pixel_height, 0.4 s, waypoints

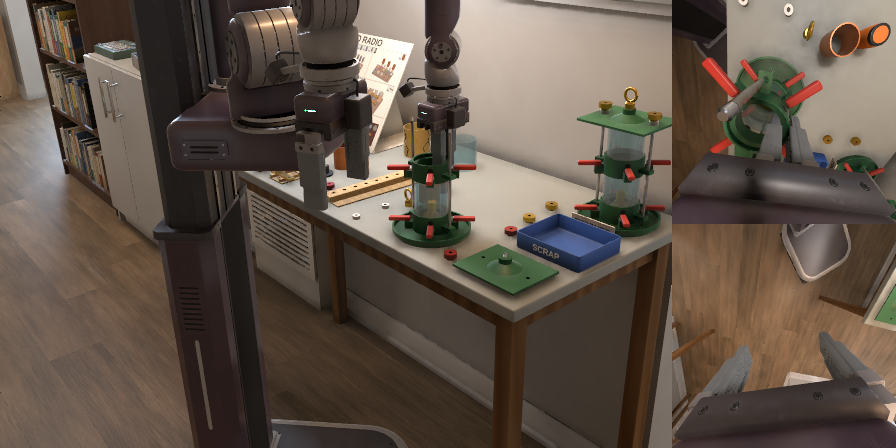R -19 355 887, 0 100 0, 50 0 87, 94. L 182 538 1439, 0 100 0, 81 0 59, 12. Base. Camera 686, -2 42 91, 100 6 0

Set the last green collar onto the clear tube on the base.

R337183332 L442163141500500500488 B500500500
